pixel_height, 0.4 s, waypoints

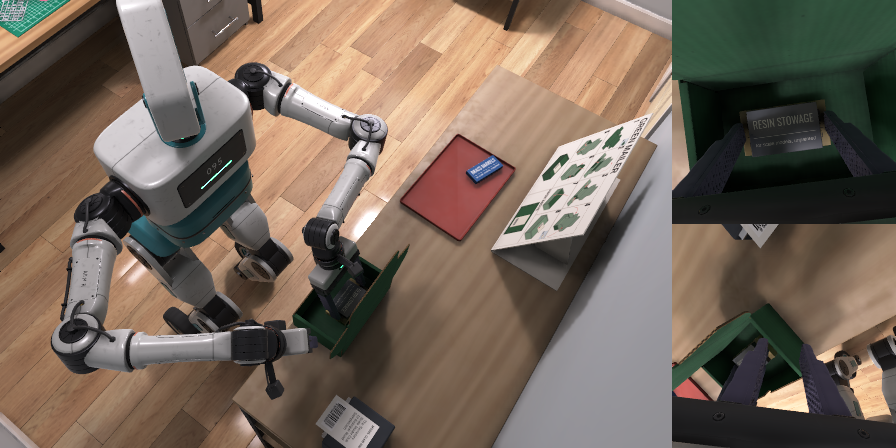R -48 1208 367, 32 90 29, -94 34 -2, 40. L 56 1311 515, 25 95 -18, -58 0 -82, 98. Base. Camera 1348, 2 88 48, 100 -2 0

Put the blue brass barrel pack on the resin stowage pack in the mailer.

L346290072
